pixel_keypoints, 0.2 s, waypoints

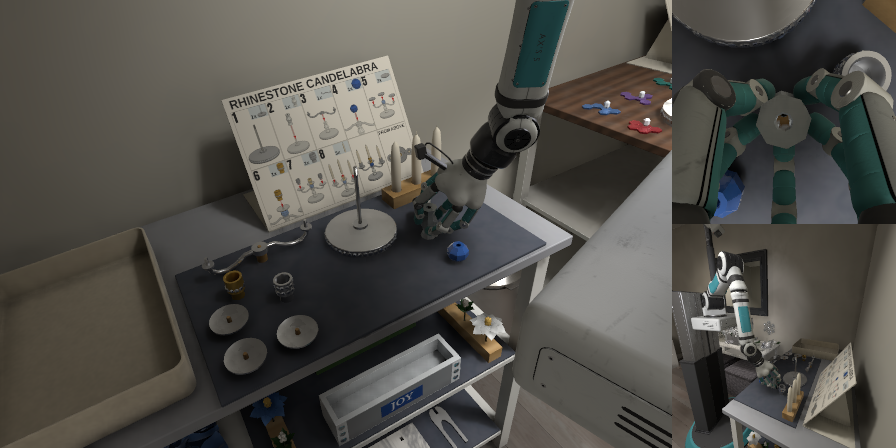R 191 -9 912, -39 60 70, 91 11 40, 33, tips 0 -25 148, 24 -8 147, 15 19 147, -14 20 147, -23 -7 147. Base. Camera 1437, -10 -80 -59

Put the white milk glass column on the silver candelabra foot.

R628432500585491504601493497t500503499i497501499m498498499r502497499l503501499 B500500500
